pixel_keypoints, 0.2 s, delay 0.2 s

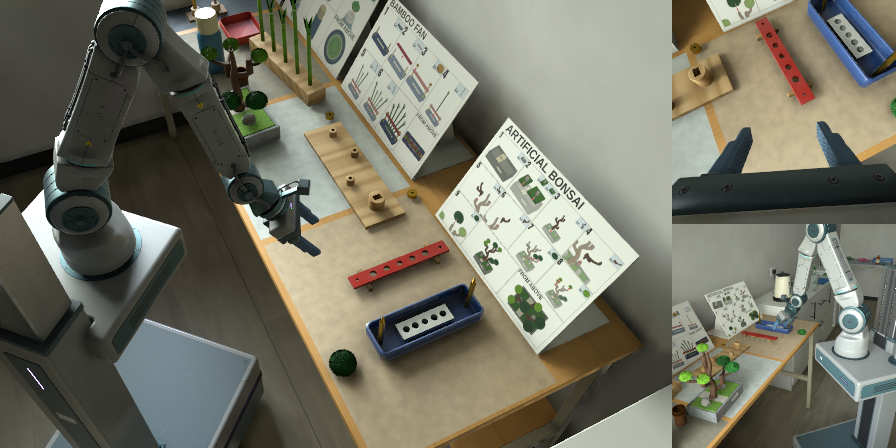R -49 23 1375, 58 47 67, 6 79 -61, 74. Base. Camera 1214, 1 -64 -77

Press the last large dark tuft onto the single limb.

R449536478488557471481613469 B500500500
